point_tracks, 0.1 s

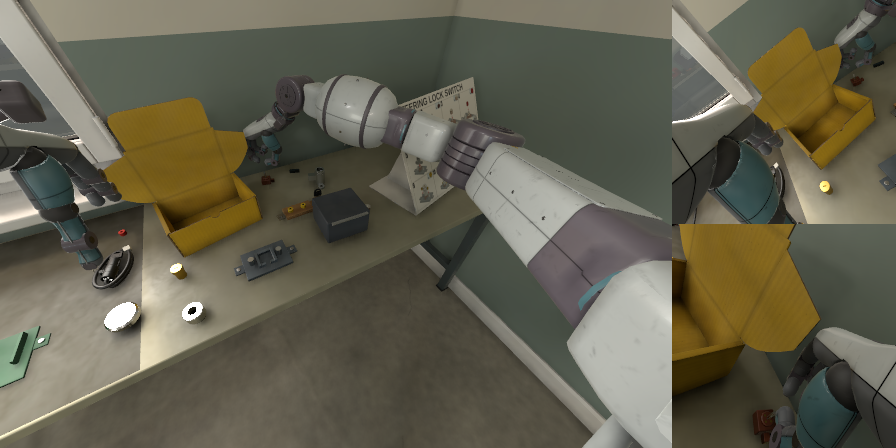R -233 -195 770, -8 69 72, -94 -29 16, 5, tips 24 40 133, 27 76 135, 9 54 93. L -347 -4 348, 0 70 71, 46 63 -63, 119, tips 22 14 152, 30 -130 154, 6 -130 154. Base. Camera 484, 0 -70 -71
0: (256.9, 125.5, 0.683)
1: (266.1, 163.2, 0.767)
2: (259.0, 161.2, 0.772)
3: (0.024, 0.040, 0.133)
4: (0.027, 0.076, 0.135)
5: (0.009, 0.054, 0.093)
10: (19.4, 142.0, 0.263)
11: (87.4, 254.0, 0.305)
12: (103.8, 193.5, 0.392)
13: (0.022, 0.014, 0.152)
14: (0.030, -0.130, 0.154)
15: (0.006, -0.130, 0.154)
base: (0.000, 0.000, 0.000)

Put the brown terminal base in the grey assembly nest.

0: (257.1, 126.9, 0.687)
1: (266.1, 164.1, 0.772)
2: (259.1, 162.2, 0.776)
10: (19.6, 142.1, 0.263)
11: (87.5, 254.1, 0.305)
12: (103.9, 193.6, 0.392)
